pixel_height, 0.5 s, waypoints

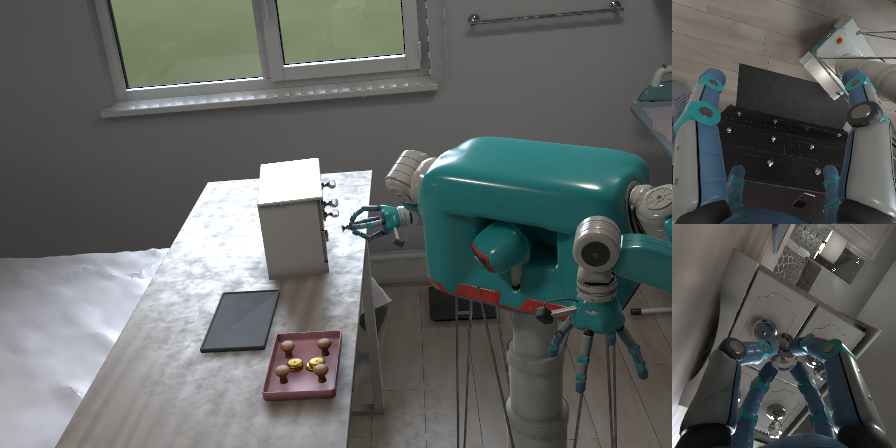R -48 959 2106, -99 4 -15, -8 -96 27, 20, tips 0 -17 122, 17 0 122, 0 17 123, -18 0 122. L 341 793 1120, 2 100 -1, -82 2 58, 126, tips 0 73 123, 73 0 123, 0 -73 123, -73 0 123. Base. Camera 1065, -4 41 91, 99 11 0

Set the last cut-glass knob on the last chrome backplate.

R351227095505507505486t500507496i488496494m502485493r515497492 L595361273499500501500t500500500 B501500500
